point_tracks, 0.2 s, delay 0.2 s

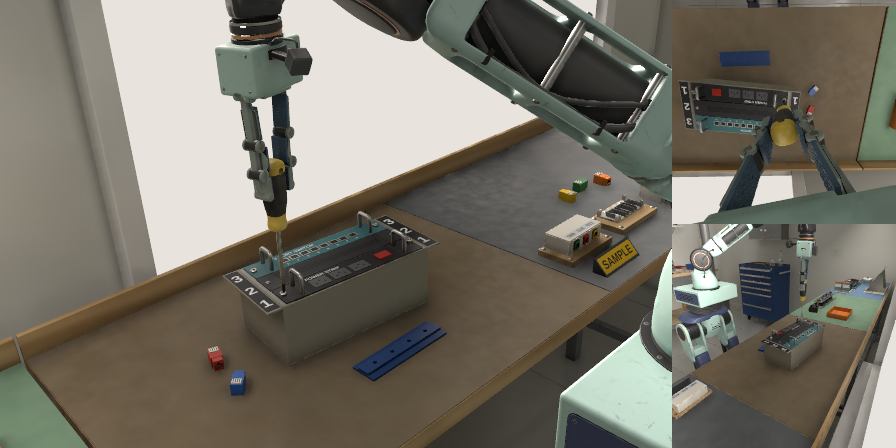R -83 -60 931, 7 90 43, -57 39 -73, 31. Base. Camera 639, -6 -90 -44
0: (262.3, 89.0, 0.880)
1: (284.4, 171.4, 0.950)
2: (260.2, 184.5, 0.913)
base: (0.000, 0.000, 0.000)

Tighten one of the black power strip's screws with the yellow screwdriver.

0: (263.1, 87.1, 0.883)
1: (271.4, 173.0, 0.944)
2: (275.4, 178.0, 0.927)
